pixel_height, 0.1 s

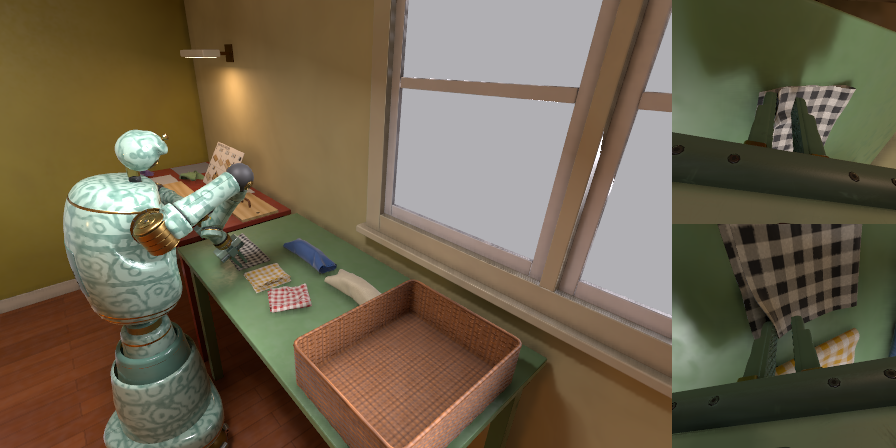R -397 792 1300, 38 88 30, 69 -48 54, 17. L -552 792 1512, 37 88 31, 69 -48 53, 18. Base. Camera 819, 0 43 90, 100 0 0

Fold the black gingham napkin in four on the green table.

R242261029500500500509 L220237030500500500509 B500500500
